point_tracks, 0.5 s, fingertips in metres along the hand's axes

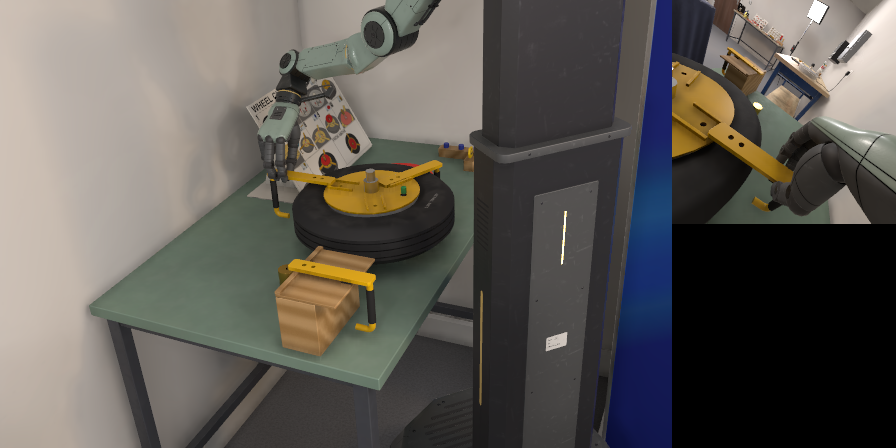R -123 -129 1864, 5 92 39, -45 37 -81, 26, tips 19 37 148, 30 82 150, 9 82 149, -14 52 68. Base. Camera 1647, -8 -88 -47
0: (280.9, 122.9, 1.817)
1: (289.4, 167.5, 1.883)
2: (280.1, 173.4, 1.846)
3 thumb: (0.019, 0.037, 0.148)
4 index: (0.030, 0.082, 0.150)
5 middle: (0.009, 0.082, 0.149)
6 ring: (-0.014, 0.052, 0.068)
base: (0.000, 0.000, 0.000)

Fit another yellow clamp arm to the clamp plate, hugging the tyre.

0: (285.6, 122.8, 1.811)
1: (292.5, 168.6, 1.870)
2: (286.2, 172.6, 1.845)
3 thumb: (0.024, 0.073, 0.132)
4 index: (0.028, 0.060, 0.143)
5 middle: (0.008, 0.064, 0.142)
